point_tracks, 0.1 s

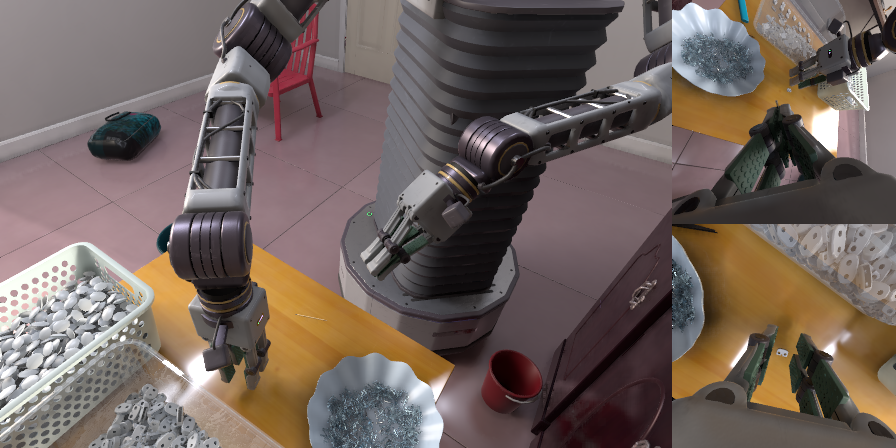R -136 208 543, -1 80 60, -96 -17 21, 28. L 63 56 555, -69 70 17, -67 -55 -50, 1. Camera 1119, 3 -76 -65
0: (229.9, 310.0, 0.471)
1: (258.2, 367.4, 0.538)
2: (228.8, 359.4, 0.548)
10: (435.1, 203.6, 0.535)
11: (372.1, 256.5, 0.550)
12: (380.8, 263.4, 0.560)

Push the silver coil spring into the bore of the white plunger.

0: (232.6, 312.0, 0.473)
1: (258.4, 368.2, 0.541)
2: (228.7, 360.2, 0.550)
10: (434.9, 203.7, 0.536)
11: (372.6, 256.9, 0.552)
12: (381.1, 263.6, 0.561)
